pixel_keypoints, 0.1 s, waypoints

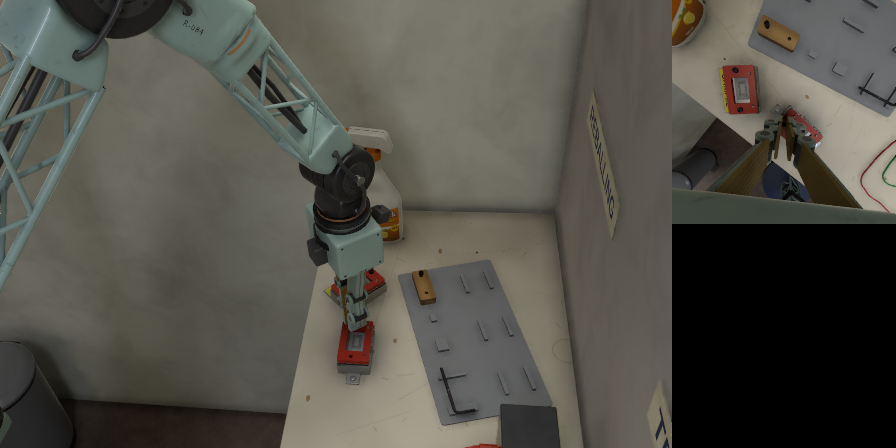R 32 164 1300, 9 74 67, 44 57 -69, 7. Camera 1059, -9 -73 -67

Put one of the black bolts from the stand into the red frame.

R512565500515628498518641502
